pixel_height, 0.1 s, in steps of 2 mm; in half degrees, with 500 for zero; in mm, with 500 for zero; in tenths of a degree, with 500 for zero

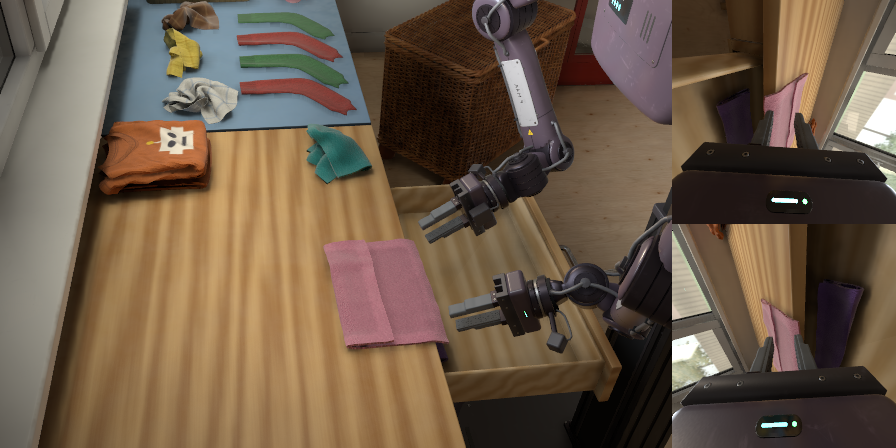R 200 920 1069, -86 42 -29, 43 90 6, 29. L 230 919 846, -90 43 5, -43 -90 -6, 30. Base. Camera 1717, 2 65 76, 100 -3 0

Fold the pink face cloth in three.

R432231394500500507500 L464320395498500507500 B500500500
